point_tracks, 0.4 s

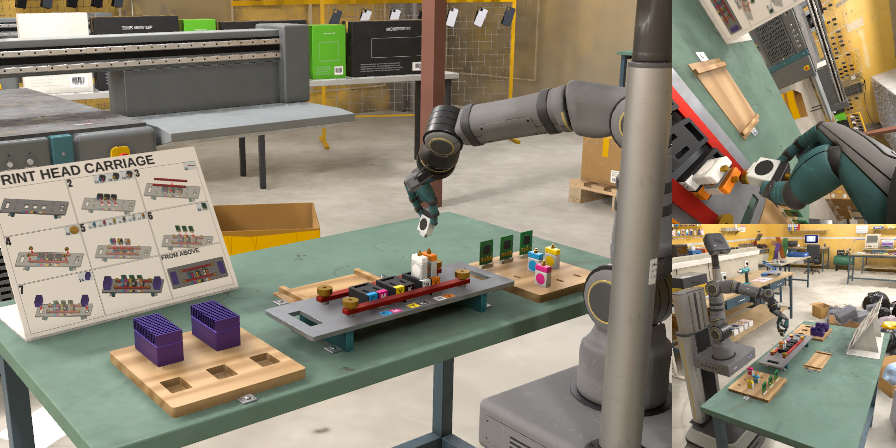R 162 -15 1535, 27 84 46, -48 -30 82, 15, tips 15 19 104, 13 55 105, 6 38 53. Base. Camera 1390, -1 -97 -26
0: (411.2, 154.7, 1.480)
1: (432.1, 217.2, 1.521)
2: (421.1, 211.5, 1.550)
3: (0.015, 0.019, 0.104)
4: (0.013, 0.055, 0.105)
5: (0.006, 0.038, 0.053)
base: (0.000, 0.000, 0.000)

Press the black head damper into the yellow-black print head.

0: (369.4, 198.5, 1.447)
1: (403.7, 249.7, 1.503)
2: (396.4, 247.1, 1.519)
3: (0.017, 0.046, 0.095)
4: (0.017, 0.030, 0.094)
5: (0.006, 0.037, 0.053)
